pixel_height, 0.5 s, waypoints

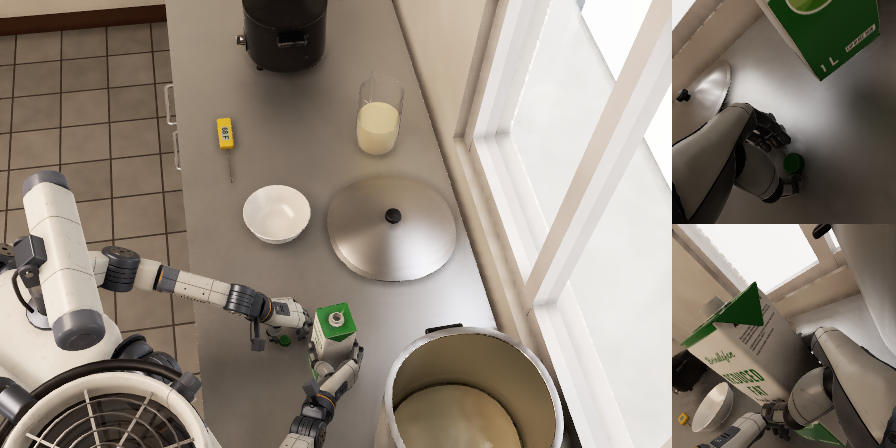R 52 1594 803, -29 26 92, 96 2 30, 62, tips 17 10 125, 20 87 125, 3 87 126, -13 87 122, -28 89 109. L -39 1750 894, -1 100 0, -96 -1 -26, 41, tips 14 -17 124, 21 -72 125, 4 -74 125, -12 -76 122, -27 -78 109. Camera 1764, 3 82 57, 100 -4 0

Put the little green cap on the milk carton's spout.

R329341171500500500485t504547486i500471496m501483497r500496500l500499500 L284337014500500501490t502493500i501501501m500503501r500505500l500504500
